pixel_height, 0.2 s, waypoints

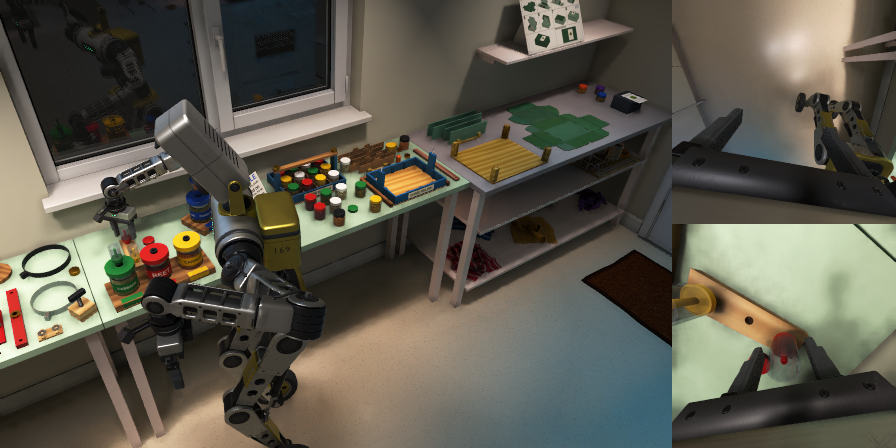R -763 1247 1508, 0 100 0, -97 0 25, 57. L -338 972 732, 0 100 0, -24 0 97, 110. Base. Camera 1307, 1 62 79, 100 -1 0

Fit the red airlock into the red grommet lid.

R124233060500500500443 B500500500
